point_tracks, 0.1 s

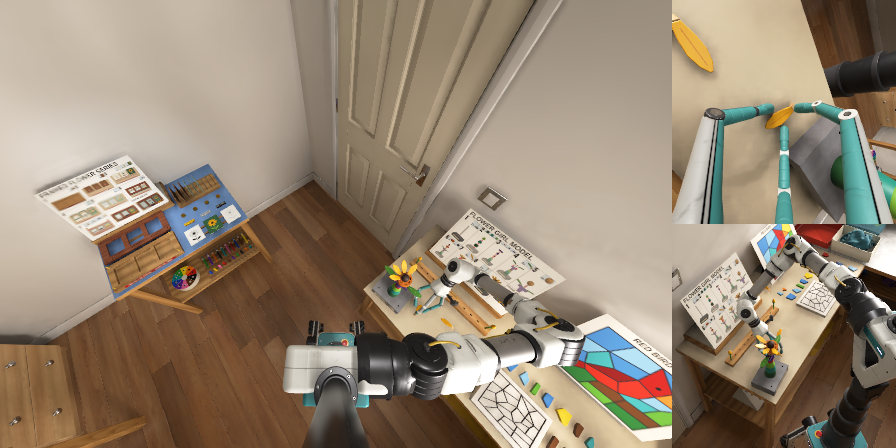R 398 408 1074, -39 77 51, -91 -40 -9, 36, tips 0 -24 199, 21 12 199, -21 13 199. Base. Camera 1156, -1 -49 -87
0: (433.4, 293.0, 1.012)
1: (423.2, 310.3, 1.076)
2: (413.0, 306.1, 1.071)
3: (0.000, -0.024, 0.199)
4: (0.021, 0.012, 0.199)
5: (-0.021, 0.013, 0.199)
base: (0.000, 0.000, 0.000)

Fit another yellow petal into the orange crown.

0: (433.1, 293.1, 1.013)
1: (422.1, 310.1, 1.077)
2: (413.4, 306.5, 1.072)
3: (0.000, -0.020, 0.199)
4: (0.017, 0.009, 0.199)
5: (-0.018, 0.011, 0.199)
